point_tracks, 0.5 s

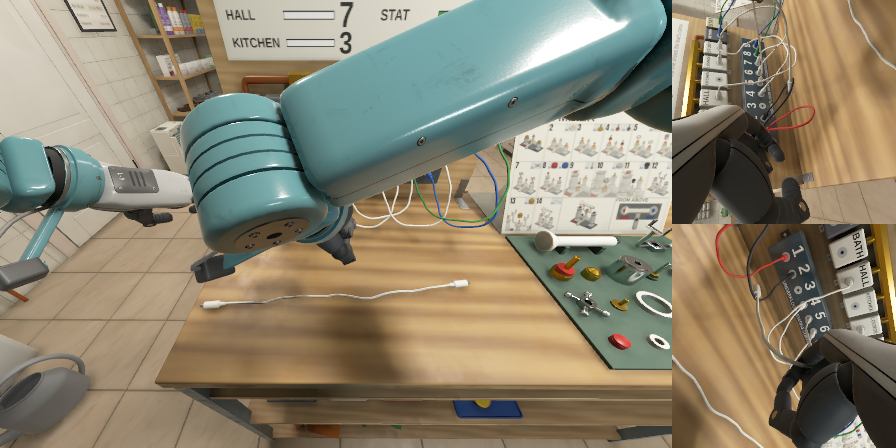R 22 39 331, 42 67 62, -1 -68 74, 0, tips 16 41 107, 19 51 108, 7 45 63. L -257 -16 375, -31 27 91, -85 35 -39, 12, tips 18 -28 106, 17 -66 107, 6 -43 74. Base. Head 0 41. Camera 412, 0 -75 -66
0: (309.8, 187.6, 0.257)
1: (350.2, 254.9, 0.324)
2: (349.4, 244.5, 0.338)
3: (0.016, 0.041, 0.107)
4: (0.019, 0.051, 0.108)
5: (0.007, 0.045, 0.063)
10: (149.2, 182.2, 0.265)
11: (170.5, 216.7, 0.368)
12: (192.0, 210.3, 0.381)
13: (0.018, -0.028, 0.106)
14: (0.017, -0.066, 0.107)
15: (0.006, -0.043, 0.074)
base: (0.000, 0.000, 0.000)
head: (0.001, 0.722)

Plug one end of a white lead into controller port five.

0: (287.1, 140.0, 0.263)
1: (331.4, 214.5, 0.332)
2: (331.3, 205.9, 0.346)
3: (0.018, 0.048, 0.103)
4: (0.020, 0.044, 0.104)
5: (0.006, 0.045, 0.063)
10: (149.2, 182.2, 0.265)
11: (170.5, 216.6, 0.368)
12: (192.0, 210.3, 0.381)
13: (0.017, -0.027, 0.107)
15: (0.006, -0.044, 0.074)
